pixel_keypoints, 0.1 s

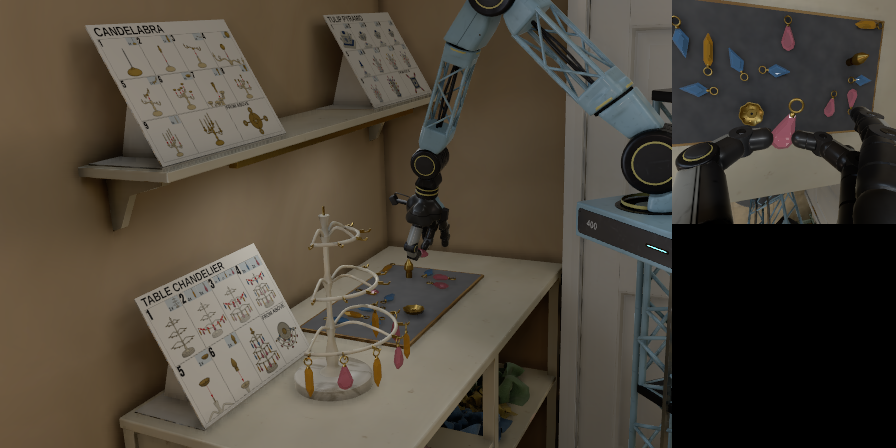R 231 77 2089, -3 87 49, 52 -41 75, 21, tips 0 -25 158, 30 95 176, 0 19 160, -30 95 176. Base. Camera 788, -5 -97 -26

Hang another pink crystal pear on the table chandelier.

R588487480582547485586541480t500507497i500501500m500490495r500500500 B500500500
